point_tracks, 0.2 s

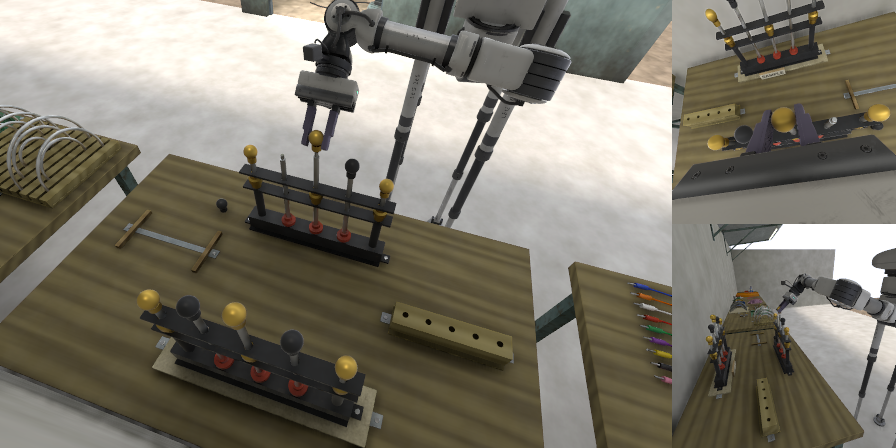R -40 -161 644, -24 96 11, -95 -26 15, 29. Base. Camera 1556, 5 -62 -78
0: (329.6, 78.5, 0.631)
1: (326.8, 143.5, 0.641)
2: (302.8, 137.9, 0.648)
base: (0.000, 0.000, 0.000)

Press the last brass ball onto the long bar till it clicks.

0: (329.5, 79.5, 0.633)
1: (319.6, 142.6, 0.644)
2: (309.9, 140.4, 0.647)
